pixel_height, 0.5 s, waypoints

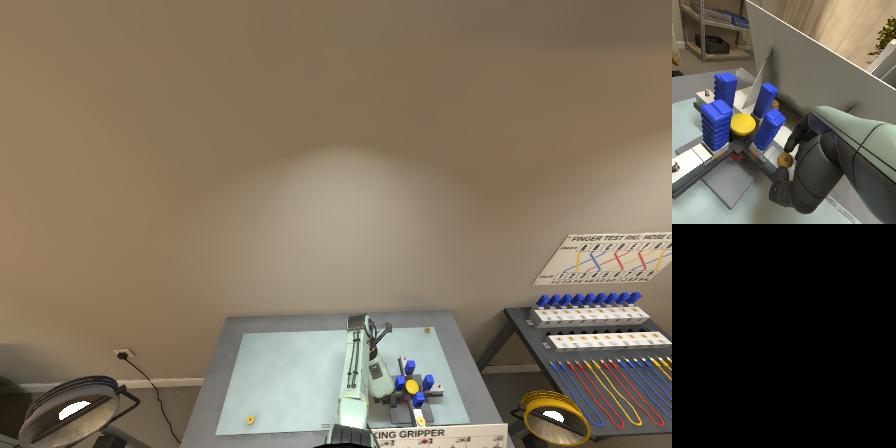R 168 962 333, 17 98 4, 27 0 -96, 14, tips 22 33 129, 23 80 131, 8 53 88, -13 49 78. Base. Camera 1071, 0 60 80, 100 0 0

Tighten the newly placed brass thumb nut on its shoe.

R384389108500484500503t501498500i500502500m499500502r500499502 B500500500
